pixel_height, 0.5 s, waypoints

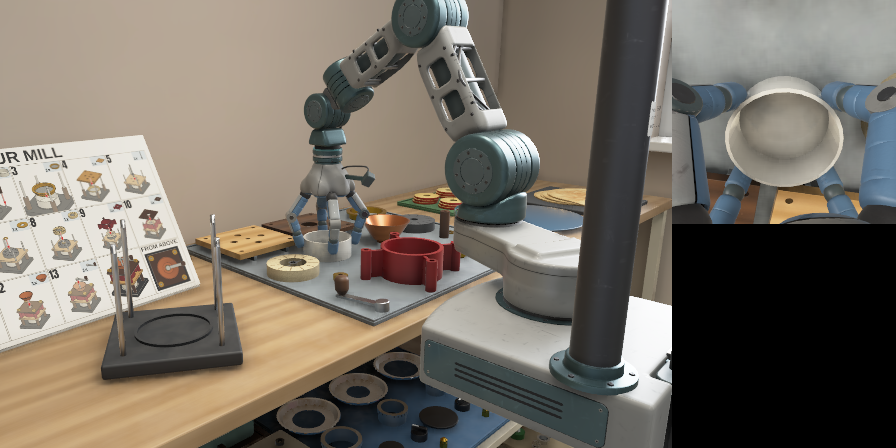R -17 353 1216, 0 100 0, -98 0 -19, 93, tips 0 -56 157, 56 0 157, 0 57 157, -56 0 157. Base. Camera 397, 0 26 97, 100 0 0

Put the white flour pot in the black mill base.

R325211101500500500485t500508499i487500498m500487498r513500498 B500500500
